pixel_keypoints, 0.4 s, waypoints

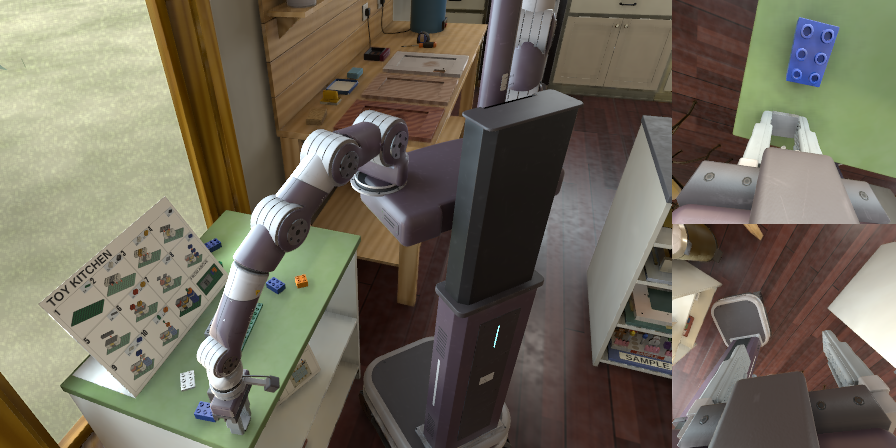R 554 -320 1447, 5 80 60, 91 -28 30, 94. L -206 424 1009, 5 80 60, 21 -60 77, 31. Base. Camera 945, -5 -80 -60

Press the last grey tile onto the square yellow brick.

R684288500 L391702519404747506400758530 B500500500
